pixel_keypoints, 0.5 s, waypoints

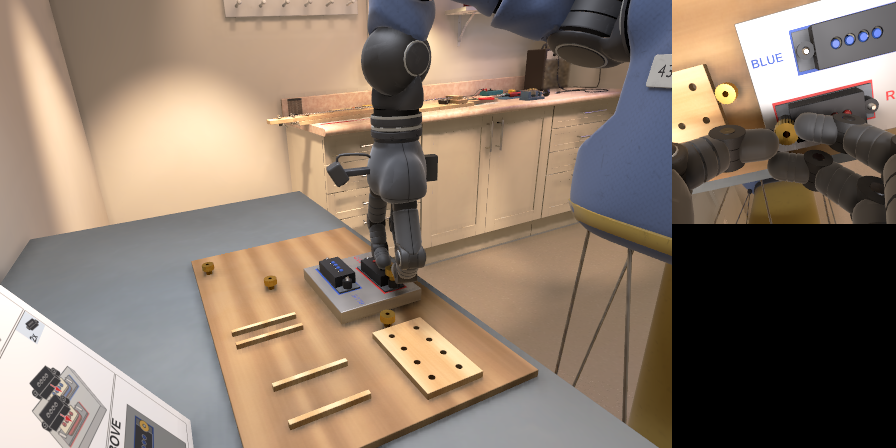R 82 63 562, 6 93 36, -11 -35 93, 1, tips 0 -15 159, 15 17 161, -15 -1 155. Camera 319, -6 -93 -36

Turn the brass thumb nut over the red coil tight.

R559442492555575502563569485t500514491i500483492m500498499
